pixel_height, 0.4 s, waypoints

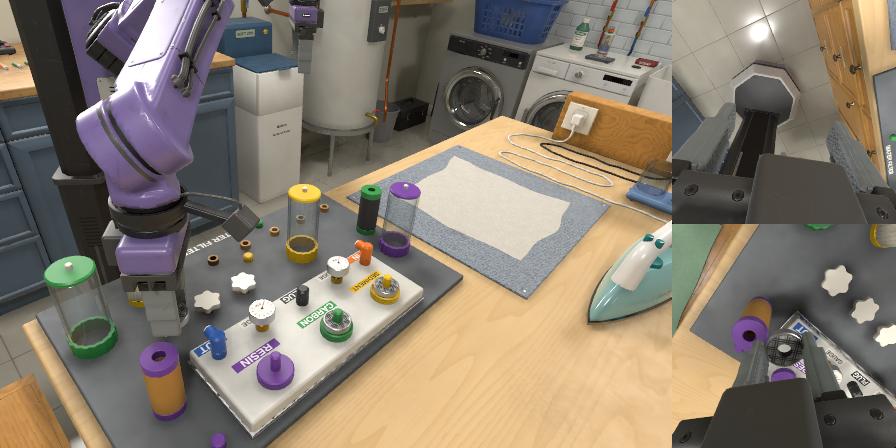R -158 370 346, 0 100 0, -13 0 99, 36. L -61 262 1052, 0 100 0, 22 0 -98, 94. Base. Camera 509, 5 56 83, 100 -8 0

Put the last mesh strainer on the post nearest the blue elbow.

R262314145500450500497 L300061247
